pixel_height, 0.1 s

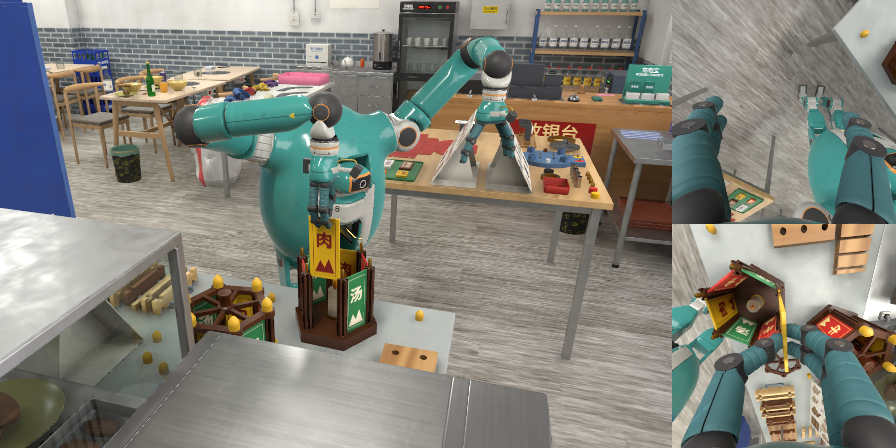R -24 440 1054, -1 100 -5, -32 -5 -94, 0, tips 0 -7 145, 12 7 146, -12 7 146. L 408 386 1386, 0 100 0, -92 0 -39, 126, tips 0 75 145, 12 -74 147, -12 -74 147. Base. Camera 756, 0 39 92, 100 0 0

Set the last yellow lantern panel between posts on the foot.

R323221312500500500501t500531479i500474485m500474485 L486154370 B500500500
